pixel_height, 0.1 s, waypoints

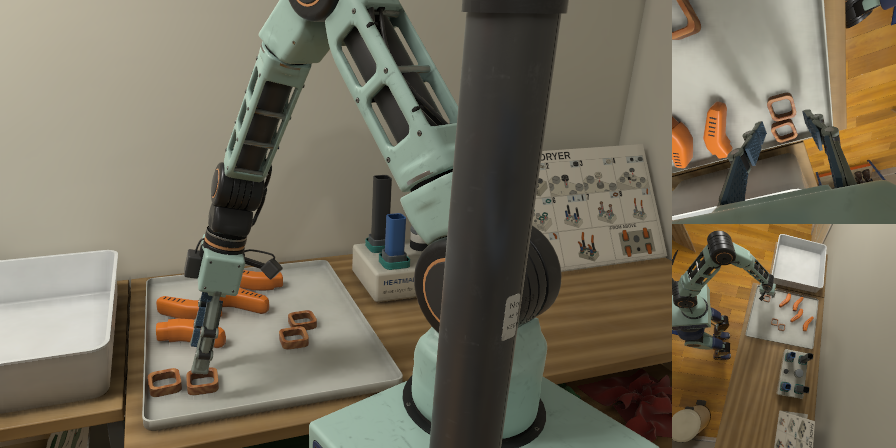R -215 531 823, -25 97 -6, 25 0 -97, 67. Base. Camera 608, 0 35 94, 100 -1 0

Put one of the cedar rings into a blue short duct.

R201361050 B500500500
